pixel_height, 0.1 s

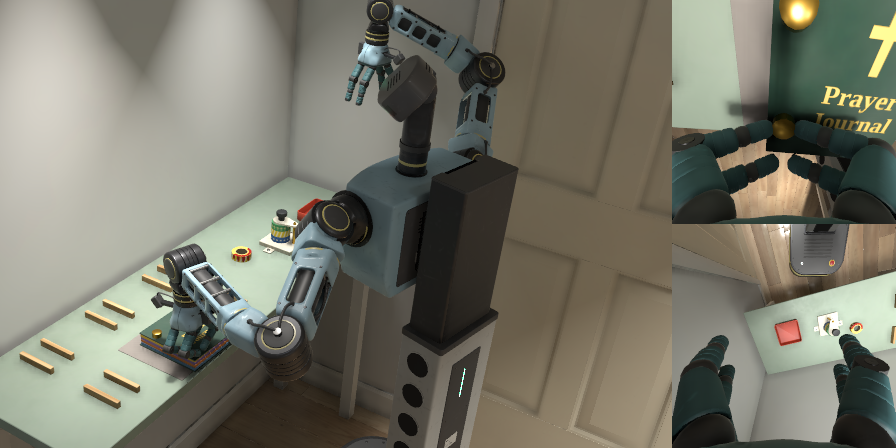R 147 688 1981, 0 100 0, -69 0 -72, 112, tips 19 -66 131, 19 66 131, -19 66 131, -19 -66 131. L -213 1073 1349, 8 100 -4, 43 0 90, 16, tips 19 16 109, 19 -17 109, -19 -12 107, -19 11 106. Base. Camera 1104, 4 48 88, 100 -8 0

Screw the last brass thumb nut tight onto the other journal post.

R370092415500500500500t500500500i500500500m500500500r500500500 L188356031500574500485t500497499i500504498m500500499r500499500 B500500500
